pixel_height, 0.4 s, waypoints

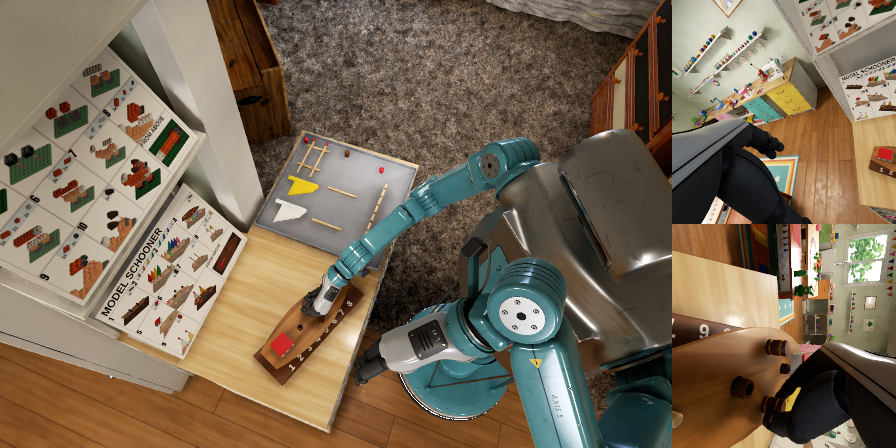R -89 1167 359, -67 73 14, -20 0 -98, 6, tips 16 32 124, 16 62 125, 7 44 67. L 89 603 110, 0 100 0, 94 0 33, 96, tips 15 12 123, 21 -106 124, 4 -106 125. Base. Camera 1273, 0 88 47, 100 0 0

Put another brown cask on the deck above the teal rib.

R305303105500500500502t500499500i500502500m500500499
